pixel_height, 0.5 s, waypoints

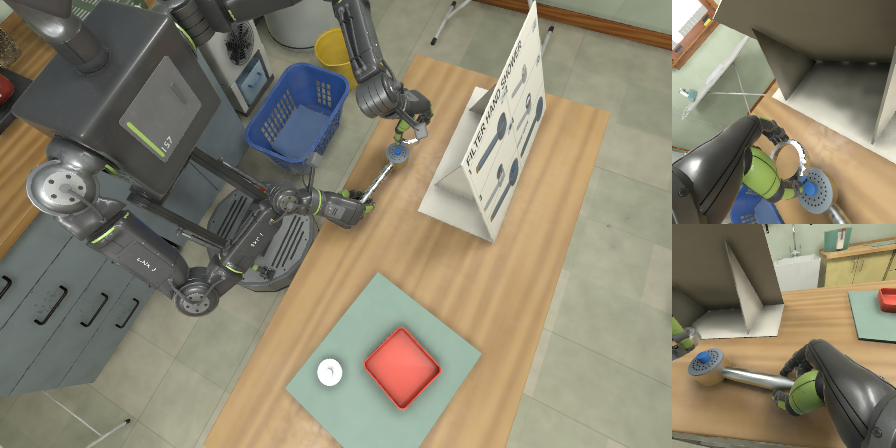R 2 766 337, 43 72 54, 78 0 -63, 12, tips 14 28 125, 15 65 125, 6 45 63, -10 43 56, -22 42 51. L 120 696 482, 0 100 0, -77 -1 -64, 61, tips 16 -7 124, 24 -83 125, 6 -84 125, -10 -43 56, -22 -41 51. Base. Camera 783, -9 94 33, 100 9 0

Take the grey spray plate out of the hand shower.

R363191053500500500510t500493500i500506500m500500508r500498505l501498504 L440094099500569499485t501462492i499519498m500519496r500501500l501501501
